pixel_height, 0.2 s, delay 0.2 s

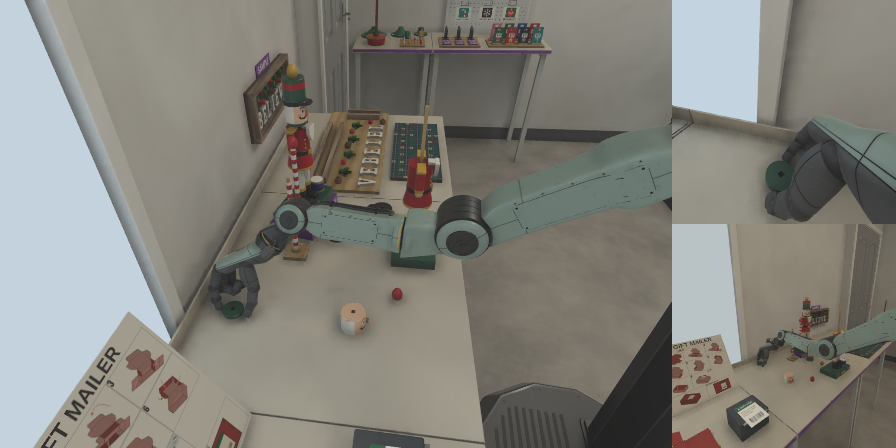R -258 720 645, -13 90 -41, -95 0 31, 34, tips 20 20 149, 19 93 150, 8 52 90, -13 48 80. Base. Camera 739, -2 61 80, 100 3 0

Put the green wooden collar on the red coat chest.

R232306018500500500480t499507500i501489500m500500500r500500500 B500500500
